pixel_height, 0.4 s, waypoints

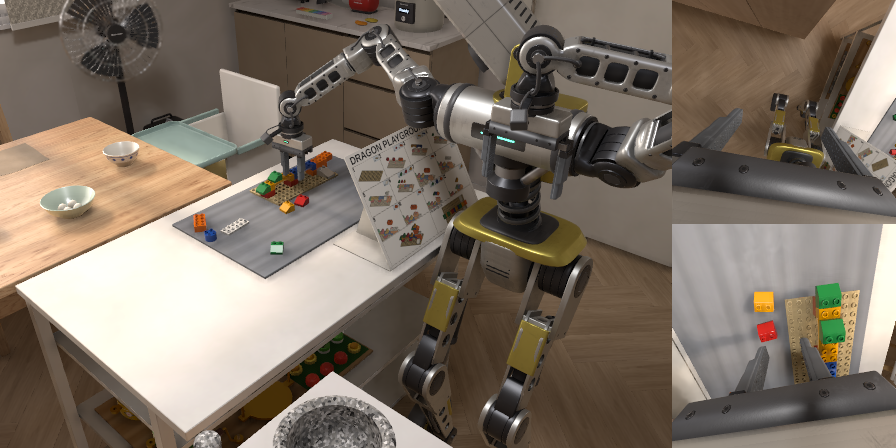R -133 827 1646, 0 100 1, -81 0 59, 44. L 292 478 920, 0 100 0, -75 0 66, 110. Base. Camera 924, -1 52 85, 100 1 0

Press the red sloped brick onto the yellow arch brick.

R301188055499494500500 L520178446 B500500500
